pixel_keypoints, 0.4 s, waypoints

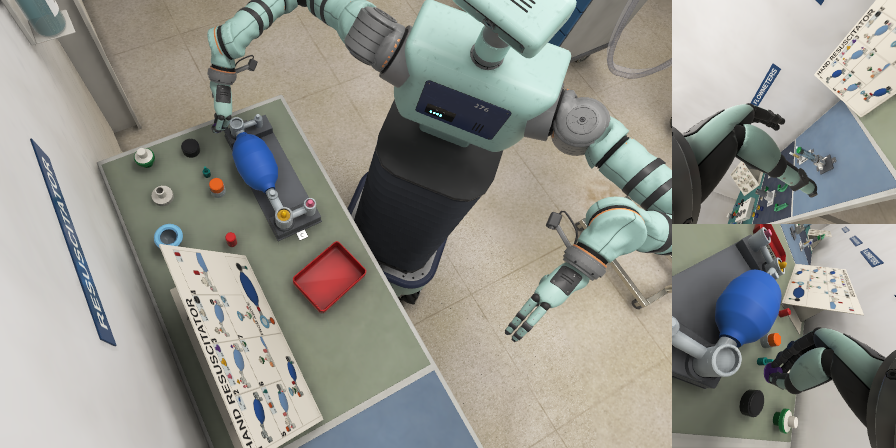R -293 -245 1211, -43 44 79, 18 90 -40, 4, tips 13 29 104, 20 46 105, 5 46 105. L 319 156 823, -26 69 68, 64 -40 65, 81, tips 13 10 103, 20 -89 104, 6 -89 105. Base. Camera 1156, 8 -38 -92

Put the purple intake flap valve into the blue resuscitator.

R412290519399335517400343519t501510497i500495498m501496498 L728570500698614500675661500t500500500i500500500 B500500500
